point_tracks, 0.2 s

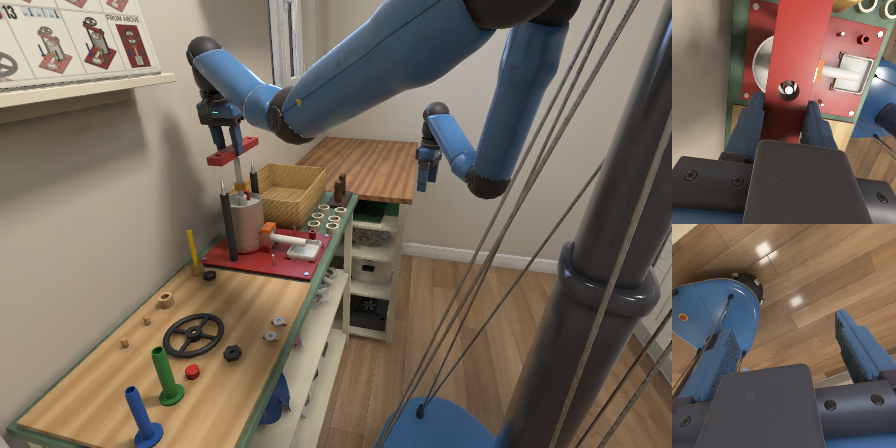R 306 -138 1159, -1 88 47, 53 -39 75, 94. L -273 -194 889, 4 77 64, 97 11 -20, 38. Base. Camera 557, 1 -88 -47
0: (430.7, 146.8, 1.103)
1: (420.1, 187.4, 1.116)
2: (431.3, 177.1, 1.202)
10: (217.4, 101.8, 0.812)
11: (239.7, 148.7, 0.884)
12: (219.2, 147.1, 0.895)
base: (0.000, 0.000, 0.000)

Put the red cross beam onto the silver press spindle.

0: (431.0, 146.7, 1.102)
1: (420.3, 187.3, 1.115)
2: (431.4, 177.1, 1.201)
10: (217.7, 103.6, 0.814)
11: (233.2, 149.6, 0.889)
12: (226.2, 149.1, 0.893)
